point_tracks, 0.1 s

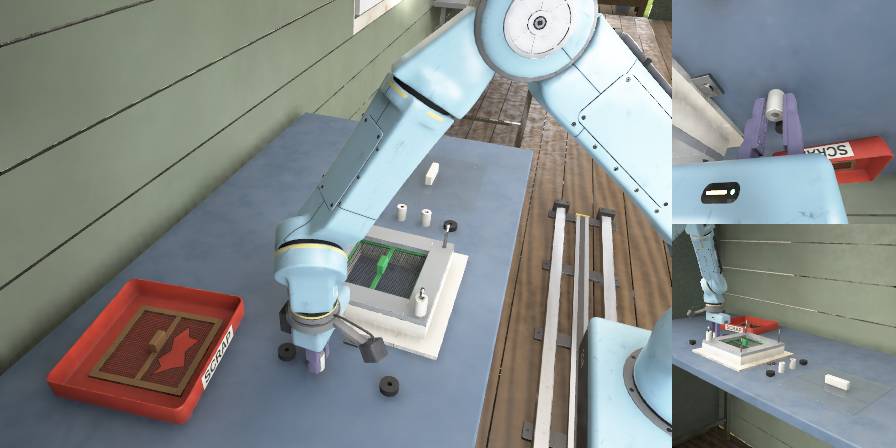R -28 192 697, 1 81 58, -38 54 -75, 18. Base. Camera 585, 0 -81 -58
0: (311.9, 297.8, 0.627)
1: (320.3, 350.7, 0.711)
2: (309.1, 370.8, 0.682)
base: (0.000, 0.000, 0.000)

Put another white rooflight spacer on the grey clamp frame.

0: (311.4, 277.1, 0.607)
1: (317.3, 338.5, 0.685)
2: (311.2, 349.1, 0.669)
